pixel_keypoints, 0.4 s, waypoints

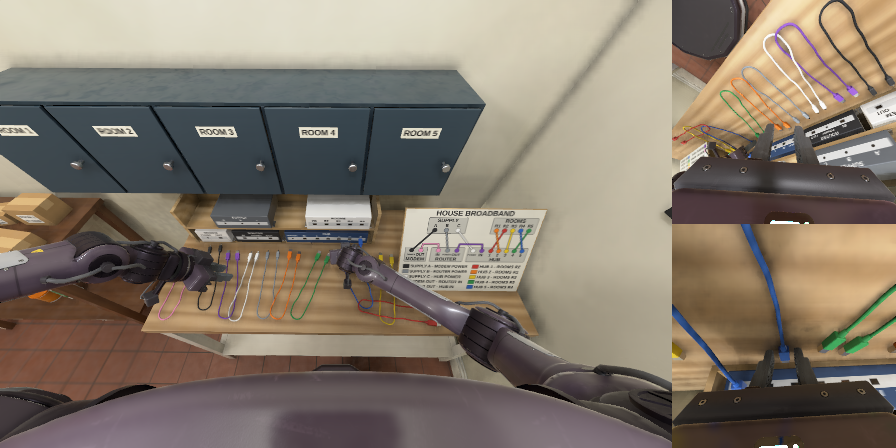R 29 114 862, -6 5 100, -100 7 -6, 28. L -316 138 633, 33 29 90, -70 -57 44, 28. Base. Head 0 52. Camera 769, 0 -61 -79

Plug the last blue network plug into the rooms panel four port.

R510547501510543500504543502 L349563500384563500392579500 B500500500 E502501
